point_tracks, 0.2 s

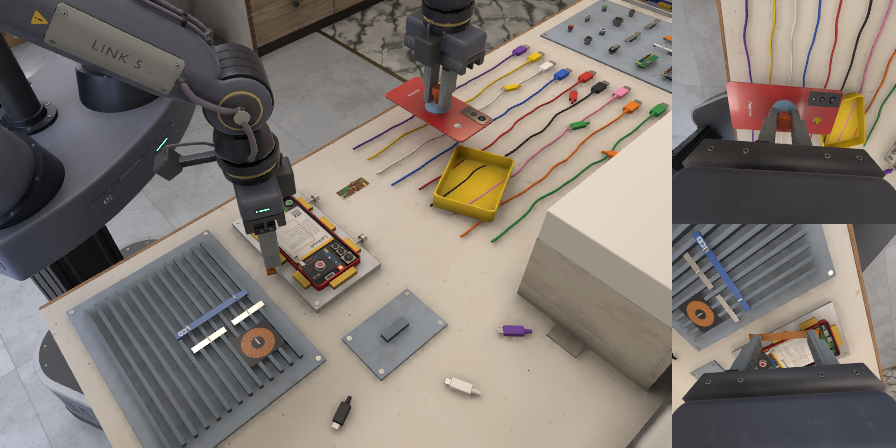R -90 16 693, 4 66 75, -28 -71 65, 66. L 156 -194 824, 5 66 75, 64 55 -53, 18. Camera 1372, -5 -66 -75
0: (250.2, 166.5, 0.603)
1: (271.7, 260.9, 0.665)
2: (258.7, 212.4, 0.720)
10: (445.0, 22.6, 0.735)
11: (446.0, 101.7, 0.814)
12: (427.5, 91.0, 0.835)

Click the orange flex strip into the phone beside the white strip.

0: (267.5, 156.6, 0.614)
1: (295.5, 245.2, 0.681)
2: (266.2, 207.1, 0.727)
10: (445.0, 22.6, 0.735)
11: (441.6, 99.1, 0.819)
12: (431.8, 93.4, 0.830)
